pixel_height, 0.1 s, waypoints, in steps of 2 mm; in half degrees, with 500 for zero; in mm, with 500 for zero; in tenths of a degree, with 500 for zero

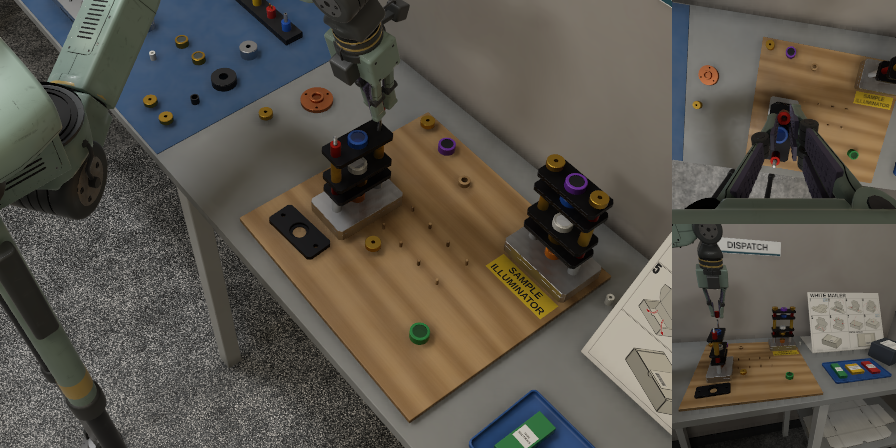R 46 873 883, 18 97 18, 72 0 -69, 14. Base. Camera 1909, -1 80 60, 100 1 0

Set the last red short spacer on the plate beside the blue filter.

R376107509500502500486 B501500500
